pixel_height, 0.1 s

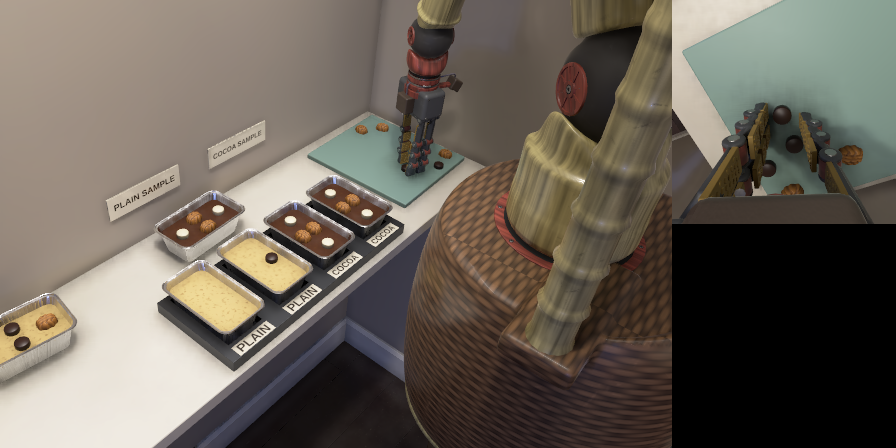R 209 761 1140, 0 100 0, -51 0 86, 34. Base. Camera 796, 4 64 77, 100 -7 0

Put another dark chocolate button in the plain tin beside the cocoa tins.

R409160034500500500485 B500500500
